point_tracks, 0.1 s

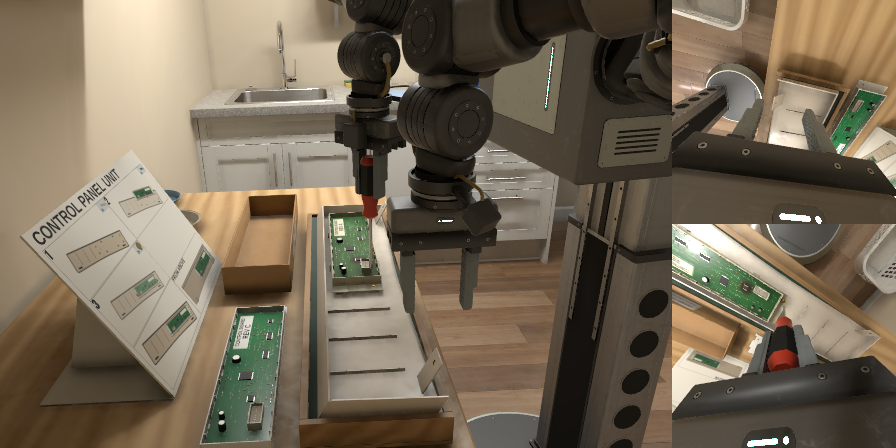R 56 -59 866, 4 92 39, 72 24 -65, 28. L 117 86 606, 4 92 38, -100 5 -2, 55. Base. Camera 516, -3 -92 -38
0: (368.2, 114.4, 0.820)
1: (358.2, 184.5, 0.882)
2: (380.6, 190.4, 0.851)
10: (439.9, 199.5, 0.561)
11: (404.2, 299.3, 0.606)
12: (468.7, 295.6, 0.607)
base: (0.000, 0.000, 0.000)

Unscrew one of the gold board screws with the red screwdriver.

0: (368.4, 114.2, 0.820)
1: (364.7, 186.0, 0.872)
2: (374.0, 188.5, 0.859)
10: (439.8, 199.8, 0.560)
11: (404.1, 299.6, 0.606)
12: (468.6, 295.9, 0.607)
